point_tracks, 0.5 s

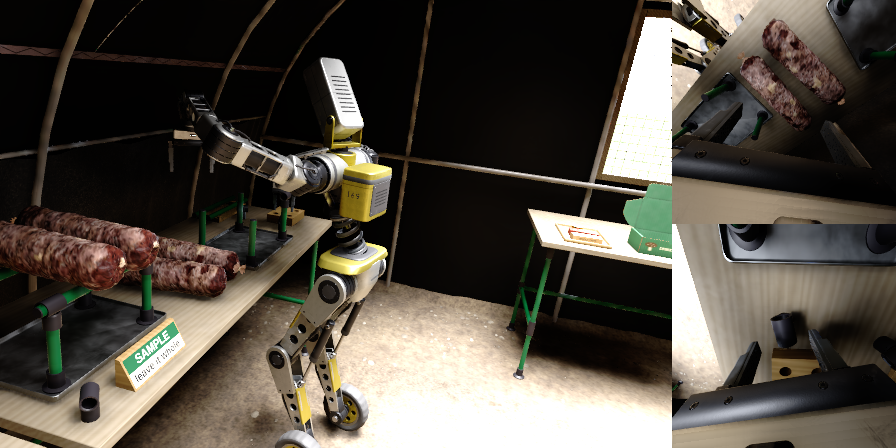R -240 -72 2235, -11 95 30, -99 -11 -2, 68. L -455 -177 1544, -11 95 30, -93 1 -37, 110. Base. Camera 732, 11 -95 -30
0: (284.4, 181.6, 2.200)
1: (292.0, 208.2, 2.236)
2: (272.9, 206.2, 2.235)
10: (191.3, 128.7, 1.507)
11: (168.9, 166.3, 1.520)
12: (211.7, 167.6, 1.568)
base: (0.000, 0.000, 0.000)

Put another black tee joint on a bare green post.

0: (284.3, 183.5, 2.203)
1: (291.8, 210.1, 2.239)
2: (272.7, 208.0, 2.238)
10: (191.3, 128.6, 1.507)
11: (168.9, 166.3, 1.520)
12: (211.7, 167.5, 1.567)
